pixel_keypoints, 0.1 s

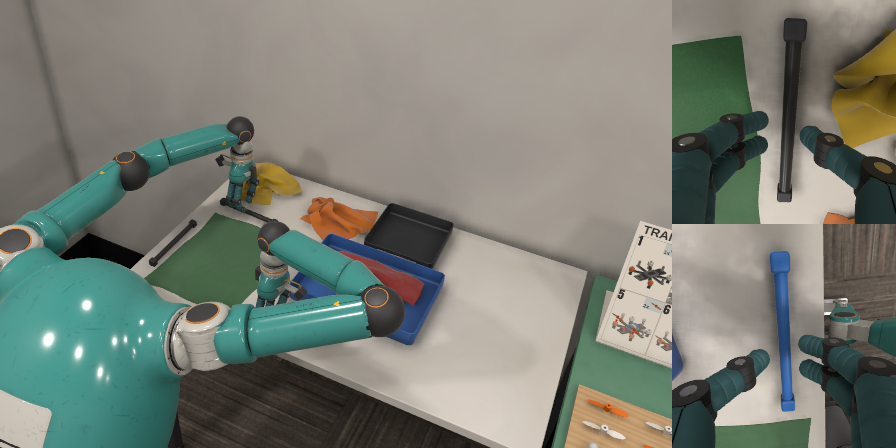R -144 217 1490, -7 80 60, -48 50 -72, 24, tips 0 -21 146, 12 20 147, -12 20 147. L -257 -60 1814, -4 77 63, 50 -53 68, 26, tips 0 22 145, 12 -21 146, -12 -21 146. Base. Camera 1163, 5 -77 -64

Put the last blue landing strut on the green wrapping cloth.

R438583503442633503432650503t500500500i500500500m500500500 L407417504413465502405474505t500498499i500502500m500502500 B500500500
